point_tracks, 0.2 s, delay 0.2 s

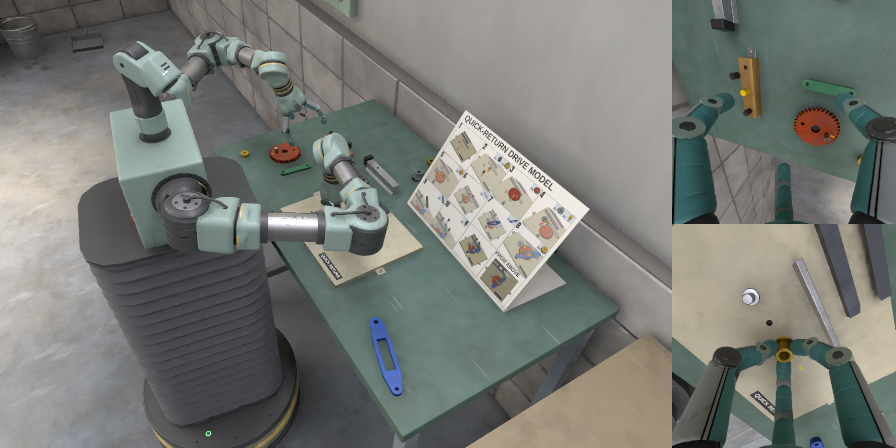R 13 -22 1473, 11 68 73, 85 32 -42, 16, tips 0 -16 146, 15 8 146, -13 7 146. L -107 -309 1636, 29 55 78, -43 81 -41, 122, tips 0 69 146, 60 -34 147, -60 -34 147. Base. Camera 1057, -1 -72 -70
0: (335.2, 184.4, 1.385)
1: (334.4, 213.4, 1.480)
2: (345.1, 217.4, 1.465)
3: (0.000, -0.016, 0.146)
4: (0.015, 0.008, 0.146)
5: (-0.013, 0.007, 0.146)
10: (287.2, 96.6, 1.543)
11: (290.6, 141.6, 1.607)
12: (311.2, 108.7, 1.665)
13: (0.000, 0.069, 0.146)
14: (0.060, -0.034, 0.147)
15: (-0.060, -0.034, 0.147)
base: (0.000, 0.000, 0.000)

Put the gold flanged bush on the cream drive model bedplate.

0: (335.6, 185.7, 1.389)
1: (336.6, 215.4, 1.480)
2: (342.8, 217.8, 1.472)
3: (0.000, -0.007, 0.142)
4: (0.005, 0.002, 0.141)
5: (-0.005, 0.001, 0.141)
10: (287.3, 96.6, 1.542)
11: (290.6, 141.7, 1.607)
12: (311.2, 108.6, 1.665)
13: (0.000, 0.070, 0.146)
